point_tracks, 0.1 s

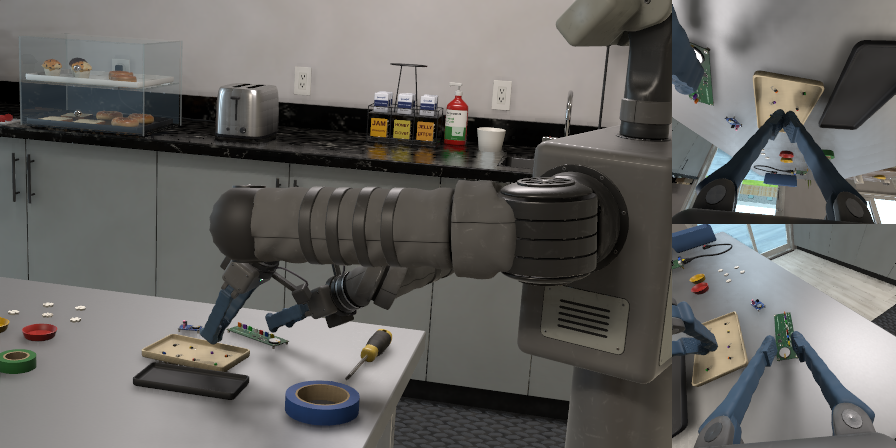R -95 168 1770, -68 32 66, 66 -14 74, 24. L -208 183 1688, -50 78 38, -40 19 -90, 0. Camera 615, 5 -97 -22
0: (326.7, 300.0, 1.690)
1: (272.2, 321.0, 1.754)
2: (289.6, 315.8, 1.786)
10: (244.6, 277.9, 1.642)
11: (208.2, 333.7, 1.679)
12: (214.3, 330.3, 1.697)

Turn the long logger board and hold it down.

0: (327.1, 300.1, 1.691)
1: (272.5, 321.2, 1.754)
2: (289.9, 316.1, 1.787)
10: (244.8, 278.0, 1.642)
11: (208.4, 333.7, 1.679)
12: (214.5, 330.3, 1.697)
